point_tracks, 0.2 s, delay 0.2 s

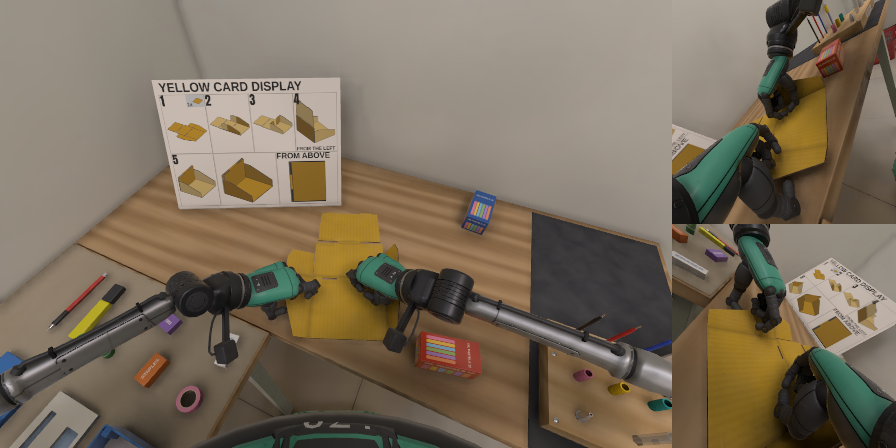R 58 144 625, -13 50 86, -72 -64 26, 0, tips 18 38 106, 19 56 108, 6 43 74, -10 40 66, -22 39 60. L -79 163 604, 22 52 82, -87 49 -8, 26, tips 16 -18 106, 16 -75 108, 6 -43 75, -10 -40 66, -21 -39 60. Base. Head 0 49. Camera 575, 0 -63 -78
0: (376.7, 271.0, 0.522)
1: (365.9, 294.8, 0.622)
2: (358.8, 288.1, 0.627)
3: (0.018, 0.038, 0.106)
4: (0.019, 0.056, 0.108)
5: (0.006, 0.043, 0.074)
6: (-0.010, 0.040, 0.066)
7: (-0.022, 0.039, 0.060)
10: (273.0, 282.3, 0.505)
11: (286.2, 309.2, 0.602)
12: (306.1, 297.5, 0.606)
13: (0.016, -0.018, 0.106)
14: (0.016, -0.075, 0.108)
15: (0.006, -0.043, 0.075)
16: (-0.010, -0.040, 0.066)
17: (-0.021, -0.039, 0.060)
base: (0.000, 0.000, 0.000)
head: (0.001, 0.852)

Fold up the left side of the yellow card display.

0: (376.4, 275.1, 0.530)
1: (366.4, 298.7, 0.630)
2: (358.2, 290.8, 0.636)
3: (0.019, 0.031, 0.111)
4: (0.018, 0.056, 0.108)
6: (-0.010, 0.040, 0.065)
7: (-0.021, 0.039, 0.059)
10: (279.5, 280.2, 0.498)
11: (293.1, 307.4, 0.596)
12: (312.9, 295.4, 0.599)
13: (0.017, -0.019, 0.106)
15: (0.006, -0.044, 0.074)
